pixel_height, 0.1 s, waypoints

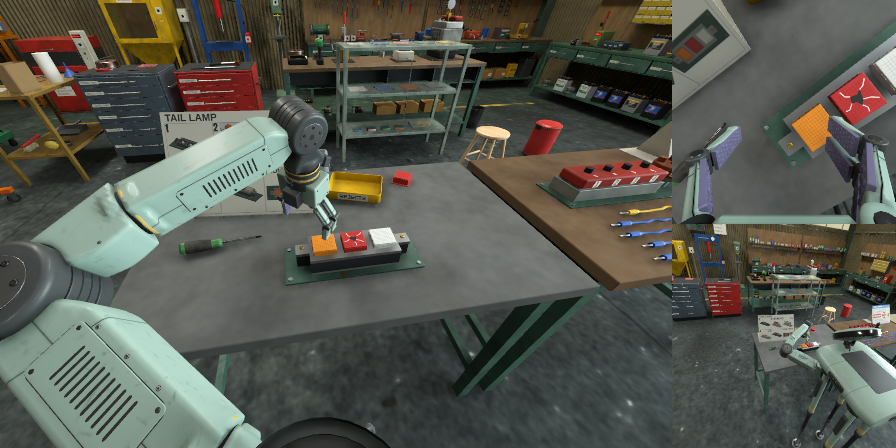R -65 377 462, -3 97 26, 87 15 -47, 102. Base. Head -7 40. Camera 496, 0 64 77, 100 0 0

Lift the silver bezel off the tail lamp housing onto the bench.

R315219120495517503500 B500500500
